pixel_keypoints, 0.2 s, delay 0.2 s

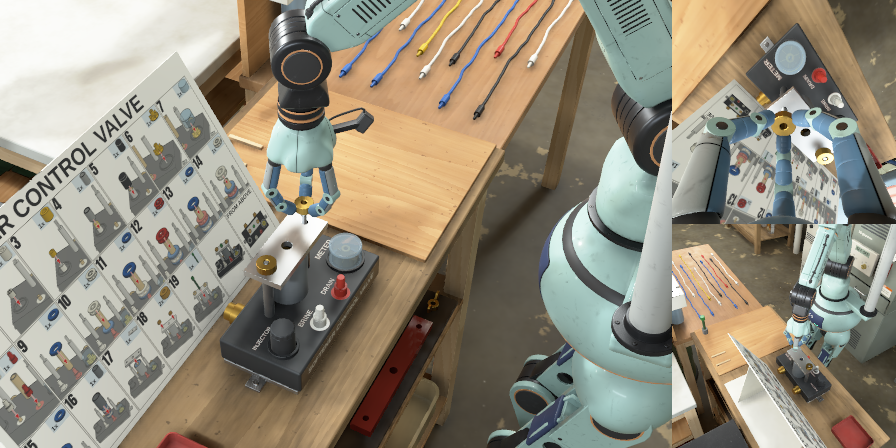R -46 -31 1282, -1 71 70, -12 70 -71, 22, tips 0 -20 146, 16 9 146, -16 9 147. Base. Camera 1067, 1 -71 -71

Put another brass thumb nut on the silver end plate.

R465374506468463501465483510t500508497i490494495m511494495
